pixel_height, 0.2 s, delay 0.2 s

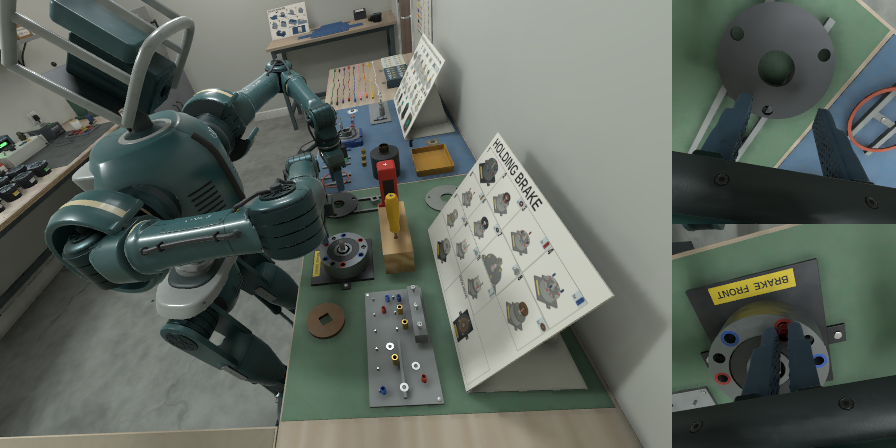R -146 562 619, 0 100 0, 3 0 100, 9. L -108 550 841, 0 100 0, -31 0 95, 53. Base. Camera 637, -13 64 76, 98 20 0

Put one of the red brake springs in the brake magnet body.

R323237072500500500491 L336181088
